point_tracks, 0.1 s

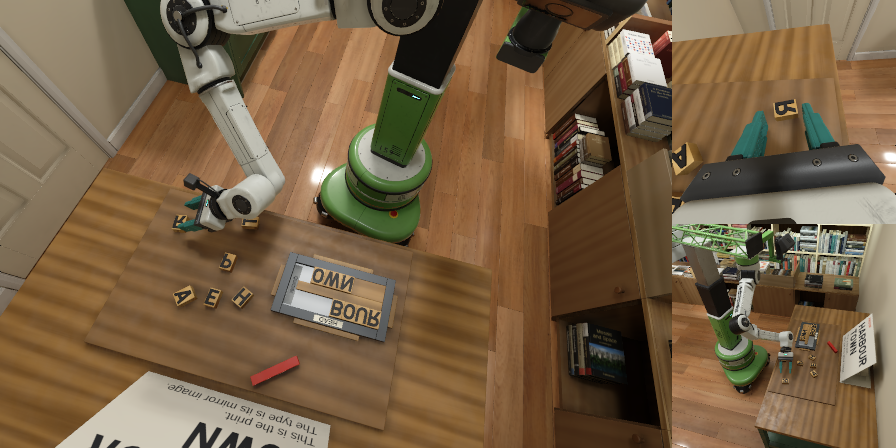R -366 -19 773, -84 17 52, 7 -91 41, 50. Base. Camera 794, 6 -41 -91
0: (219.1, 205.8, 0.711)
1: (184.1, 228.1, 0.759)
2: (191.6, 202.8, 0.787)
base: (0.000, 0.000, 0.000)

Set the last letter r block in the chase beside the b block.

0: (211.9, 207.2, 0.722)
1: (177.6, 230.8, 0.768)
2: (185.6, 203.3, 0.799)
